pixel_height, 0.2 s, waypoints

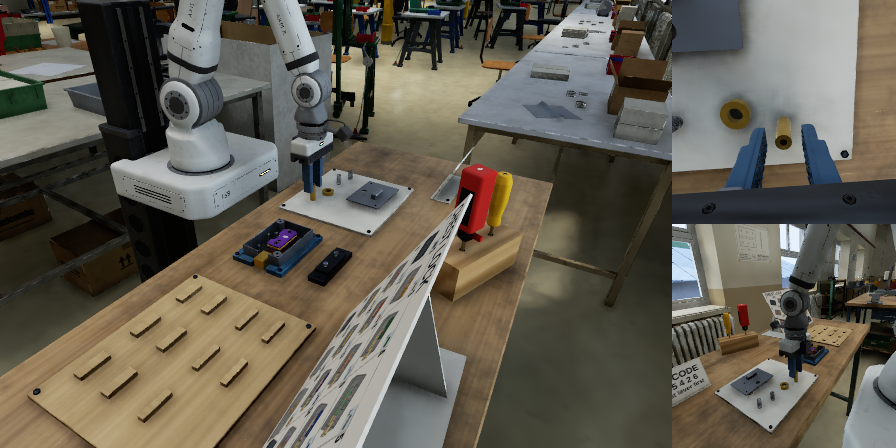R -44 449 920, 1 100 0, -49 0 -87, 30. Base. Camera 490, 1 52 86, 100 -2 0

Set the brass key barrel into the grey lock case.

R312184039500500500500
